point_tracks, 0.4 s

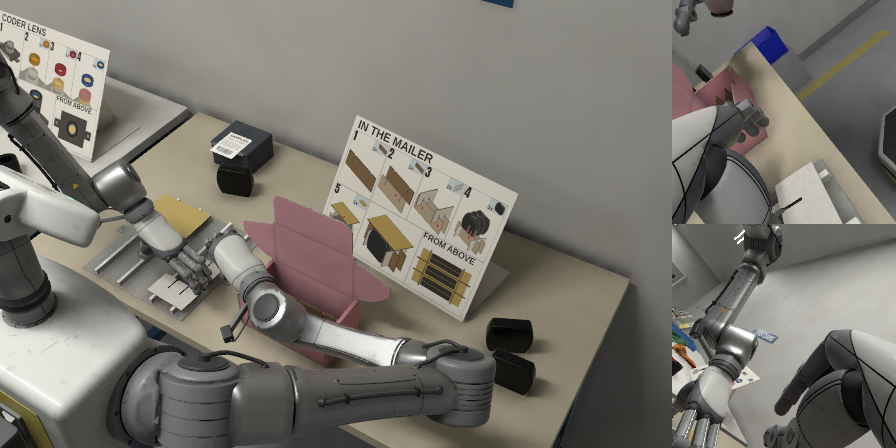R -226 56 1445, -32 -5 95, -45 -87 -20, 5, tips 16 35 135, 17 65 135, 7 47 80, -11 43 71. L -357 114 1625, 3 74 67, -82 -36 43, 104, tips 6 39 116, 25 -142 111, 7 -142 113, -12 -142 109. Base. Camera 1257, -1 -73 -68
0: (227.7, 258.8, 1.332)
1: (219.0, 258.2, 1.448)
2: (212.7, 247.0, 1.443)
3: (0.016, 0.035, 0.135)
4: (0.017, 0.065, 0.135)
5: (0.007, 0.047, 0.080)
6: (-0.011, 0.043, 0.071)
10: (157.9, 235.6, 1.545)
11: (147.5, 265.2, 1.652)
12: (189.8, 288.0, 1.599)
13: (0.006, 0.039, 0.116)
14: (0.025, -0.142, 0.111)
15: (0.007, -0.142, 0.113)
16: (-0.012, -0.142, 0.109)
base: (0.000, 0.000, 0.000)

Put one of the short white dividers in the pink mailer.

0: (227.8, 258.7, 1.332)
1: (219.0, 258.1, 1.448)
2: (212.8, 247.1, 1.443)
4: (0.017, 0.065, 0.136)
10: (158.4, 238.2, 1.550)
11: (148.0, 267.5, 1.658)
12: (190.0, 290.5, 1.604)
13: (0.007, 0.032, 0.120)
14: (0.025, -0.133, 0.120)
15: (0.007, -0.133, 0.122)
16: (-0.011, -0.133, 0.117)
